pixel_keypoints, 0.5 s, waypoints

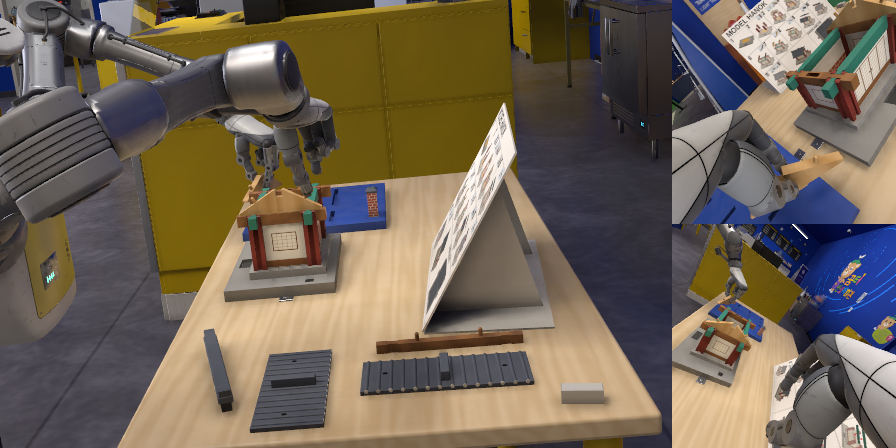R -36 -69 1339, 19 84 51, 26 -55 79, 24, tips 14 23 134, 17 79 135, 7 47 80, -11 43 71. L -154 -87 1965, 11 96 27, -90 -1 43, 0, tips 17 -38 134, 17 -60 135, 7 -49 68, -11 -47 60. Base. Camera 536, -11 -96 -27

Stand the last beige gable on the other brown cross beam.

R456312500468439499478414501t500500500i500500500m500500499r500500500 L428320451433408453438410448t504470486i506528485m500501500r500501500 B500500500
